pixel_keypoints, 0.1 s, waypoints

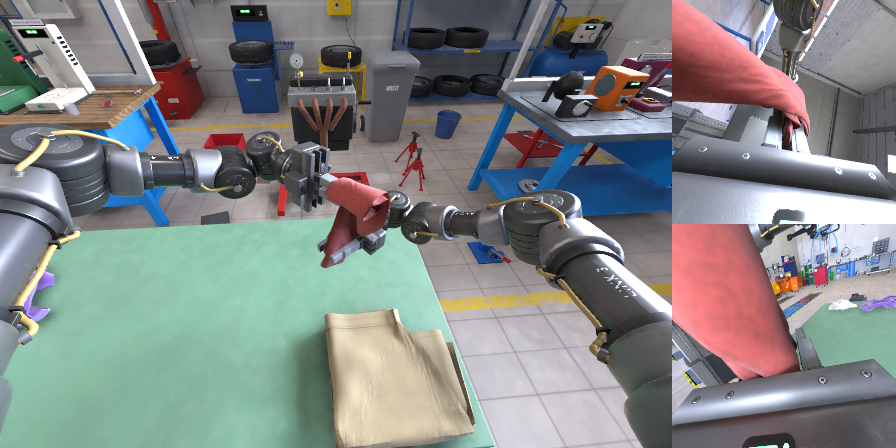R -15 59 552, -76 46 -46, -65 -53 54, 32. L 26 -40 418, 77 45 -45, 11 -79 -60, 7. Base. Head 0 45. Camera 1507, 0 -71 -71

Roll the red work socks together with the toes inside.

R531501500499549503486530497 L463422500516453504513470497 B500500500 E496501
